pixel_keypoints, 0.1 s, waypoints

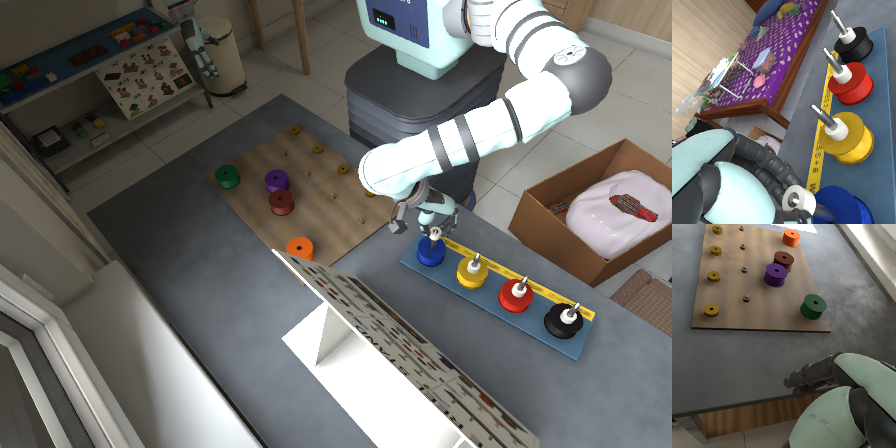R -320 -440 1111, 36 26 89, 5 95 -29, 81, tips 13 -10 103, 18 89 104, 3 90 105. L 189 13 800, 7 60 80, -98 18 -5, 14, tips 13 -26 104, 20 -54 105, 5 -51 105. Base. Camera 1500, -7 -60 -80

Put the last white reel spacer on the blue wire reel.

R348206500t500500500i500500500m500500500 L603465537591525533600522532t502488497i499507498m500504499 B500499500
